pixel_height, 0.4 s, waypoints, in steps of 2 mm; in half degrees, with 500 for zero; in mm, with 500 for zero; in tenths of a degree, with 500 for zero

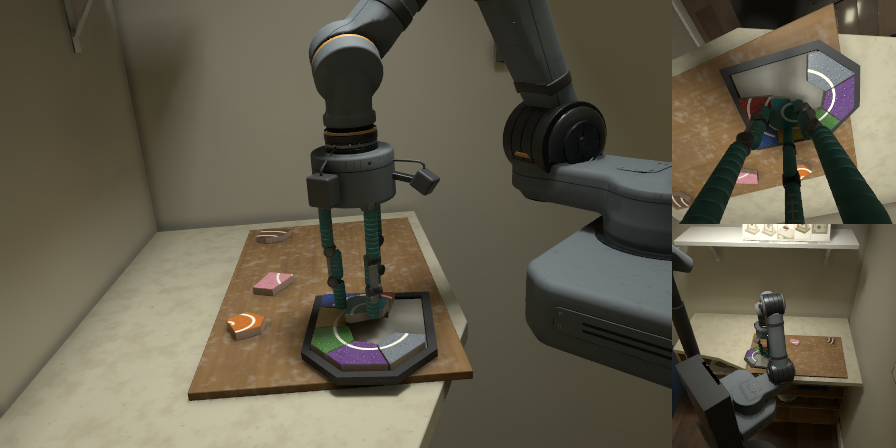R 8 334 667, 0 100 0, 39 0 -92, 43. Base. Camera 1243, -3 33 95, 100 8 0

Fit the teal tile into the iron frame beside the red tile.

R362301451500500501494 B500500500
